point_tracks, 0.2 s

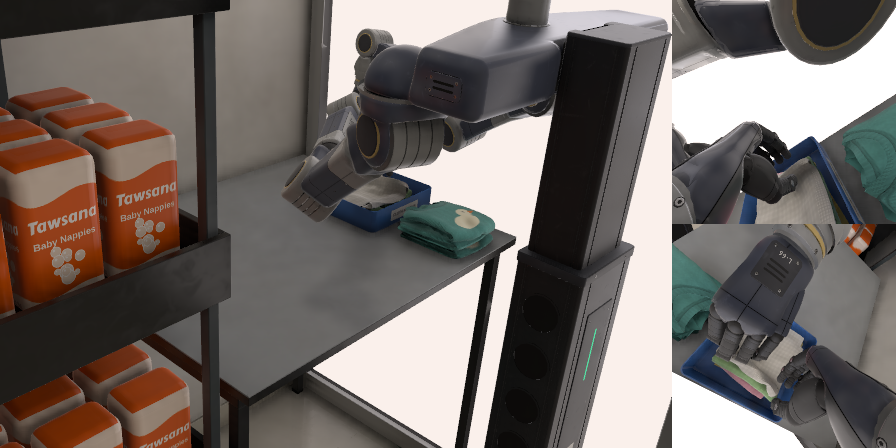R 82 -197 1842, 27 68 69, -65 65 -39, 22, tips 15 28 125, 21 65 125, 4 65 126, -13 66 122, -28 68 109. L 136 -133 1760, 14 76 63, -63 56 -53, 23, tips 15 -27 124, 21 -65 126, 4 -66 126, -13 -66 122, -27 -68 110. Base. Camera 1560, 6 -90 -44
0: (356.2, 102.9, 1.760)
1: (374.2, 136.4, 1.851)
2: (363.1, 147.1, 1.834)
3: (0.015, 0.028, 0.125)
4: (0.021, 0.065, 0.125)
5: (0.004, 0.065, 0.126)
6: (-0.013, 0.066, 0.122)
7: (-0.028, 0.068, 0.109)
10: (388.7, 121.8, 1.684)
11: (388.0, 170.5, 1.748)
12: (399.1, 160.7, 1.772)
13: (0.015, -0.027, 0.124)
14: (0.021, -0.065, 0.126)
15: (0.004, -0.066, 0.126)
16: (-0.013, -0.066, 0.122)
17: (-0.027, -0.068, 0.110)
base: (0.000, 0.000, 0.000)

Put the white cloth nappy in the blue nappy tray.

0: (356.3, 103.0, 1.760)
1: (374.2, 136.5, 1.851)
2: (363.2, 147.1, 1.834)
6: (-0.013, 0.065, 0.122)
7: (-0.028, 0.067, 0.109)
10: (385.0, 121.5, 1.674)
11: (384.6, 170.4, 1.738)
12: (395.7, 160.7, 1.761)
13: (0.015, -0.028, 0.124)
15: (0.004, -0.066, 0.125)
